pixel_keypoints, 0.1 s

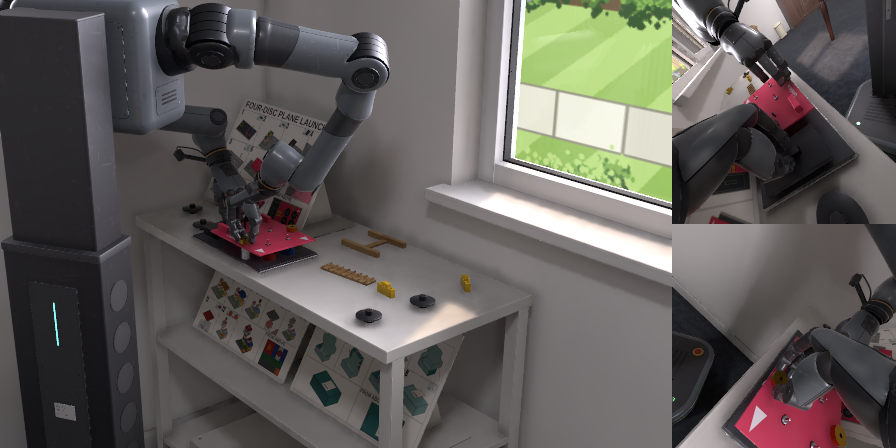R -207 28 2210, 0 94 33, -75 -22 62, 17, tips 16 28 123, 25 63 124, 6 60 123, -14 42 57. L -263 -14 2376, 0 94 34, -63 -26 73, 9, tips 17 -33 123, 24 -58 125, 6 -58 125, -14 -43 56. Base. Camera 849, 0 -94 -34

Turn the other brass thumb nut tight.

R406442501411518502406514500t504518495i499492497m500495498r500500499 L391423501390491500395494502t502482494i499511496m500508497r500500500 B500500500
